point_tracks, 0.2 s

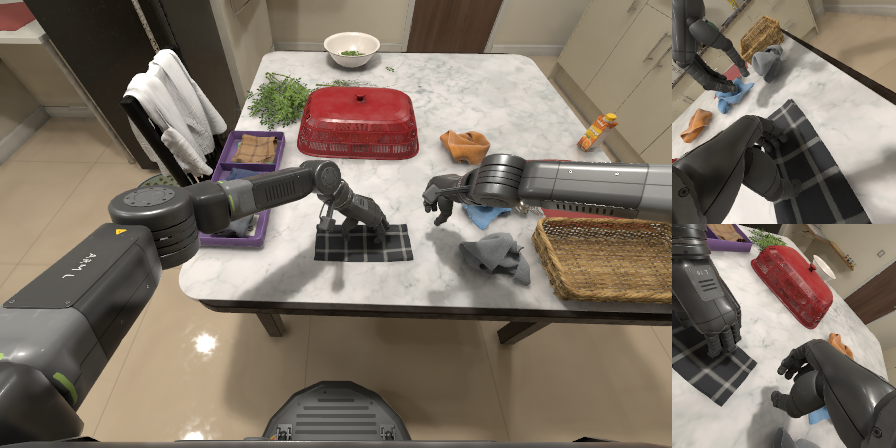R 228 -23 684, 1 63 78, -20 -76 61, 26, tips 15 27 124, 21 67 125, 4 68 125, -13 68 122, -28 70 110. L 67 33 752, -1 60 80, -100 -1 -1, 60, tips 15 -9 124, 21 -84 125, 4 -84 125, -13 -84 122, -28 -87 109. Base. Head 0 52. Camera 642, 0 -60 -80
0: (448.3, 173.9, 0.591)
1: (437.5, 220.5, 0.670)
2: (429.6, 205.8, 0.698)
3: (0.015, 0.027, 0.124)
4: (0.021, 0.067, 0.125)
5: (0.004, 0.068, 0.125)
6: (-0.013, 0.068, 0.122)
7: (-0.028, 0.070, 0.110)
10: (365.7, 205.7, 0.655)
11: (345.6, 235.9, 0.751)
12: (377.0, 236.2, 0.752)
13: (0.015, -0.009, 0.124)
14: (0.021, -0.084, 0.125)
15: (0.004, -0.084, 0.125)
16: (-0.013, -0.084, 0.122)
17: (-0.028, -0.087, 0.109)
base: (0.000, 0.000, 0.000)
head: (0.001, 0.906)

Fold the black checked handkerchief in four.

0: (448.2, 173.9, 0.591)
1: (437.4, 220.4, 0.671)
2: (429.6, 205.8, 0.699)
5: (0.004, 0.067, 0.125)
6: (-0.013, 0.067, 0.121)
10: (366.0, 206.9, 0.659)
11: (345.8, 236.9, 0.755)
12: (377.2, 237.1, 0.755)
15: (0.004, -0.085, 0.125)
head: (-0.001, 0.904)
